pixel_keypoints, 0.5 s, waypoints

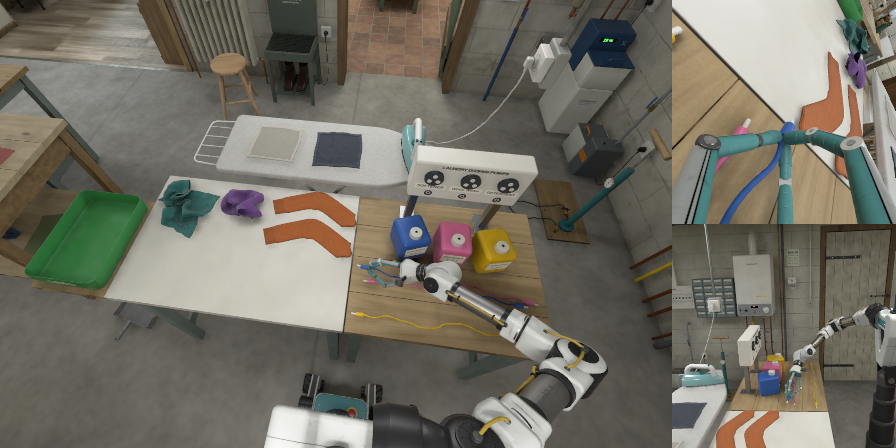R 128 164 1179, -73 2 69, 10 -98 14, 4, tips 0 -10 199, 5 3 198, -7 6 199. Base. Camera 1145, 0 -53 -85

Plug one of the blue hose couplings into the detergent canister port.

R571560399543569411542563408t500504499i500500500m505496498 B500500500
